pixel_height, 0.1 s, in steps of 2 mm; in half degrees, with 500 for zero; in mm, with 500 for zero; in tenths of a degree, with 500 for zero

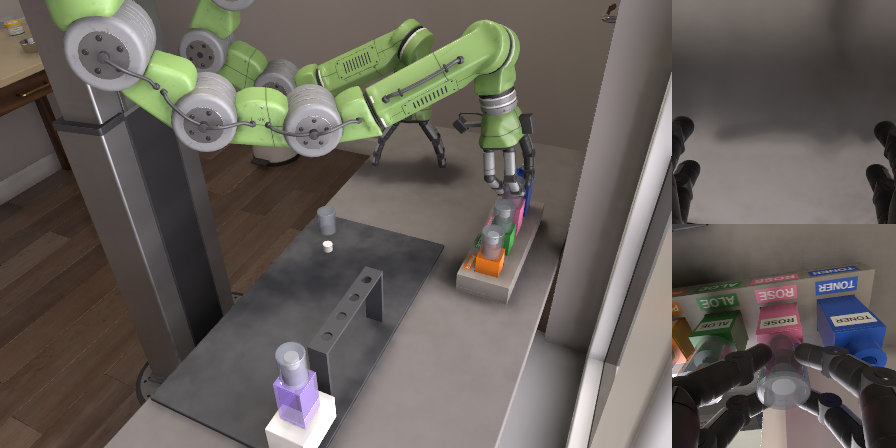R 285 571 861, 24 96 -13, 56 -3 83, 15, tips 19 -15 145, 18 16 145, -18 15 145, -18 -15 145. L 123 651 1115, -3 98 -17, 98 0 -18, 126, tips 18 74 147, 18 -74 147, -18 -74 147, -18 74 147. Base. Camera 1453, -4 59 80, 100 6 0

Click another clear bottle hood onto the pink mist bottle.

R512189436500500501486t499518492i502472485m502474487r502526487 L408158400500500500500 B500500500
